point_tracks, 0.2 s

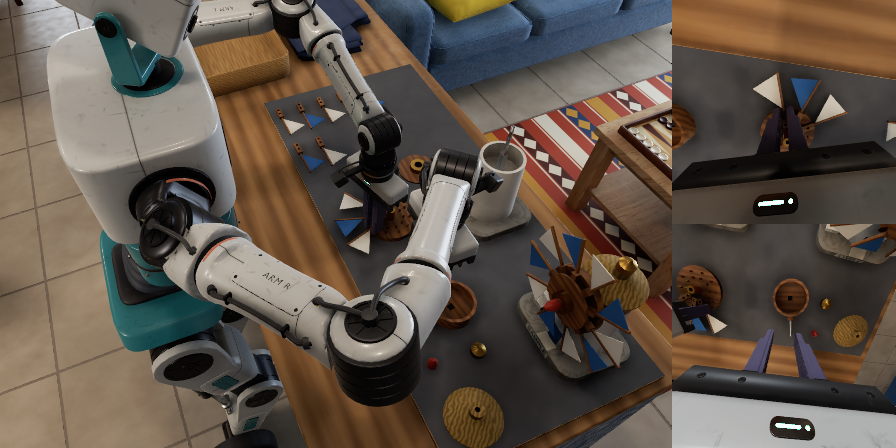R 161 90 924, 0 61 79, 38 73 -56, 38. L 80 0 1141, 1 60 80, -63 -61 47, 11. Base. Camera 1770, -1 -61 -79
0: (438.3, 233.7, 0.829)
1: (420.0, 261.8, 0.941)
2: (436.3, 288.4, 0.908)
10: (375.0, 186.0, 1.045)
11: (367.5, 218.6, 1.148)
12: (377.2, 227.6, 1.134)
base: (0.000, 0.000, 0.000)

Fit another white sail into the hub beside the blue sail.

0: (438.5, 233.7, 0.829)
1: (420.2, 261.9, 0.941)
2: (436.5, 288.4, 0.908)
10: (375.0, 187.8, 1.049)
11: (369.2, 221.7, 1.150)
12: (375.4, 227.5, 1.140)
